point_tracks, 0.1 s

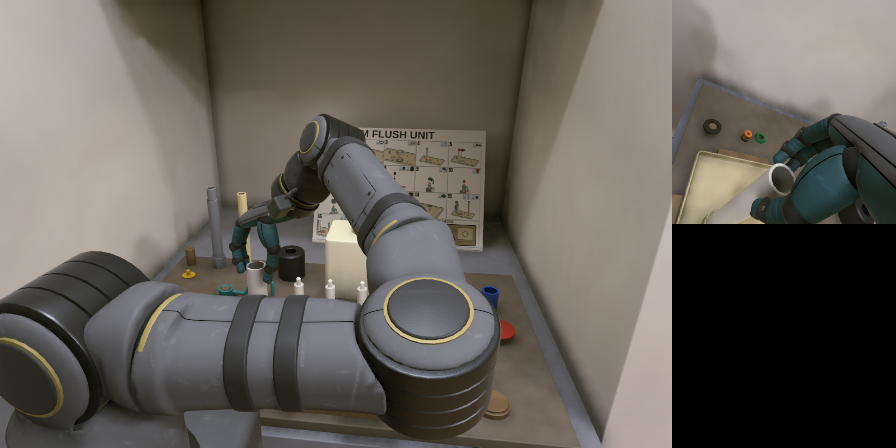R -112 64 683, -9 95 29, -79 -24 56, 35, tips 13 16 105, 18 63 106, 3 64 106. Base. Camera 541, 0 -92 -40
0: (258.3, 185.0, 0.648)
1: (268.7, 274.8, 0.668)
2: (241.0, 263.0, 0.698)
3: (0.013, 0.016, 0.105)
4: (0.018, 0.063, 0.106)
5: (0.003, 0.064, 0.106)
base: (0.000, 0.000, 0.000)

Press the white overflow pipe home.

0: (247.2, 172.6, 0.629)
1: (263.4, 259.8, 0.665)
2: (244.0, 252.1, 0.687)
3: (0.012, 0.023, 0.105)
4: (0.018, 0.052, 0.106)
5: (0.003, 0.053, 0.106)
